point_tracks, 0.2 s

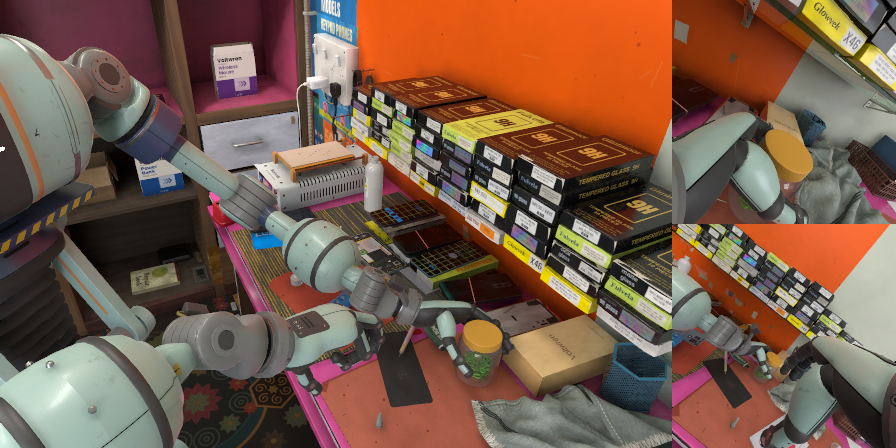R 8 176 614, 30 69 66, 77 -58 26, 72, tips 15 3 124, 24 90 125, 6 91 125, -10 40 66. L 249 219 802, 52 75 -42, -83 31 -47, 78, tips 15 0 124, 21 -93 125, 4 -93 126, -13 -94 122. Camera 671, 0 -85 -53
0: (309.6, 307.5, 0.535)
1: (312.6, 386.6, 0.602)
2: (368.4, 338.9, 0.626)
3: (0.015, 0.003, 0.124)
4: (0.024, 0.090, 0.125)
5: (0.006, 0.091, 0.125)
6: (-0.010, 0.040, 0.066)
10: (441.3, 296.7, 0.852)
11: (464.8, 368.9, 0.779)
12: (505.2, 342.8, 0.826)
13: (0.015, 0.000, 0.124)
14: (0.021, -0.093, 0.125)
15: (0.004, -0.093, 0.126)
16: (-0.013, -0.094, 0.122)

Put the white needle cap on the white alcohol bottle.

0: (309.4, 307.3, 0.535)
1: (312.6, 386.3, 0.602)
2: (368.1, 338.8, 0.626)
10: (436.5, 277.2, 0.847)
11: (458.5, 348.5, 0.775)
12: (499.9, 323.8, 0.821)
14: (0.021, -0.094, 0.125)
16: (-0.013, -0.095, 0.122)
